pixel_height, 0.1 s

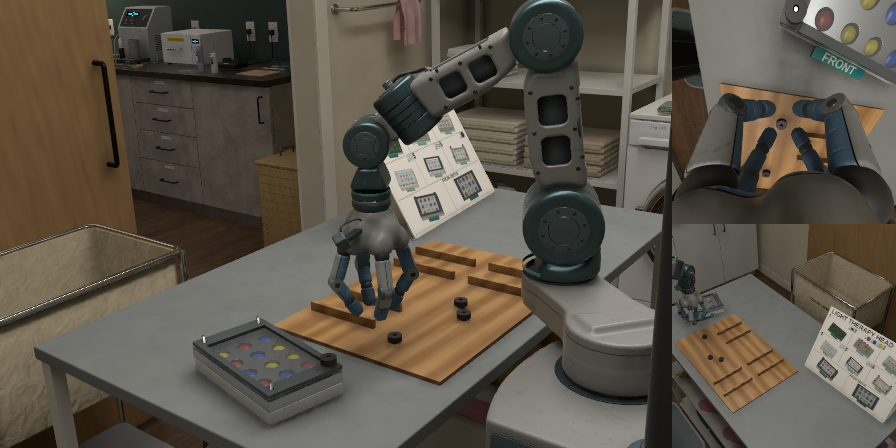R 35 531 1178, 0 100 0, -26 0 97, 38, tips 0 -28 157, 29 0 157, 0 28 157, -28 0 157. Base. Camera 634, -2 32 95, 100 5 0

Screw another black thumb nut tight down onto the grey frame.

R388297095500494500501t500500500i500500500m500500500r500500500 B500500500
